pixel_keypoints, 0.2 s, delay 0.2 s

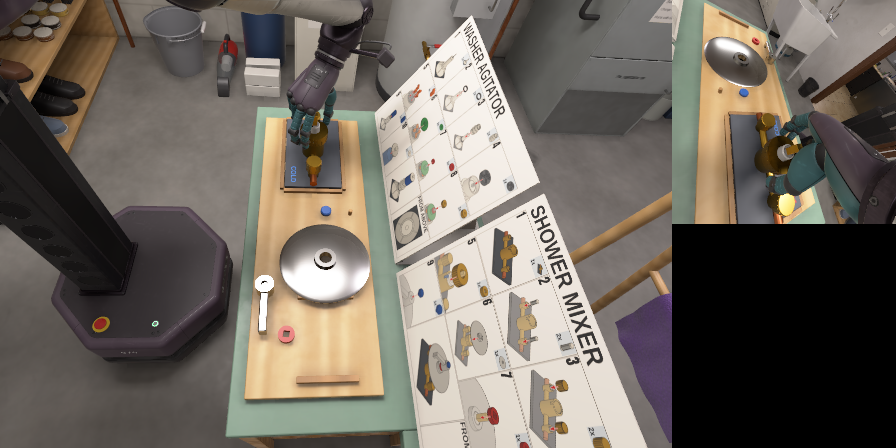R -45 -196 810, -9 53 85, -59 66 -47, 67, tips 15 6 124, 24 88 126, 6 88 125, -10 41 64, -22 40 57. Base. Camera 668, 9 -53 -84

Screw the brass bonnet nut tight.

R480288500470339498486381500t500499500i500501500m500500501r500499502l500500502 B500500500
